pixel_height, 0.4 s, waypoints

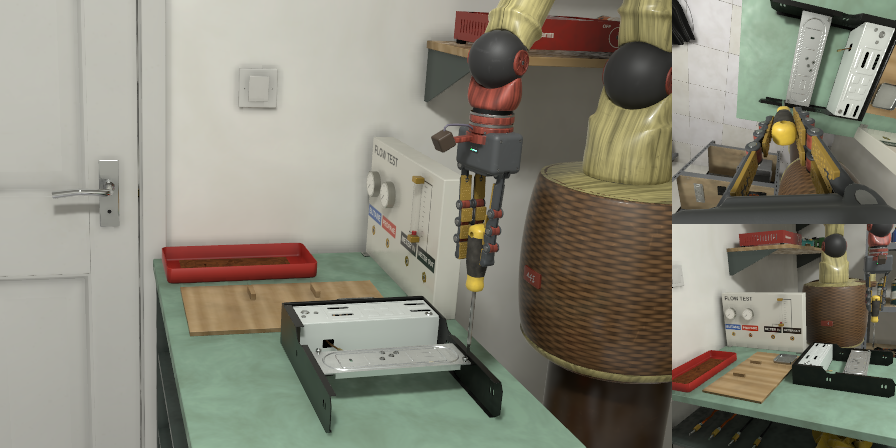R 233 371 1211, 0 100 0, -47 0 88, 31. Camera 620, 1 27 96, 100 -5 0

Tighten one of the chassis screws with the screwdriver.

R478247249500496500491
